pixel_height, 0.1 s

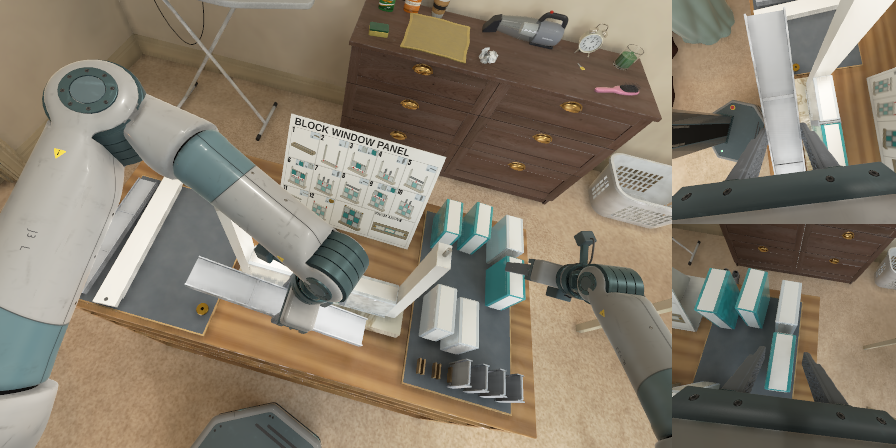R 551 720 287, 12 89 44, 97 0 -25, 67. L -39 630 167, -29 96 7, 24 1 97, 57. Base. Camera 878, 9 87 48, 100 -10 0

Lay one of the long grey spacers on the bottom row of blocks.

R524270158500500500500 L308298246500501500490 B500500500
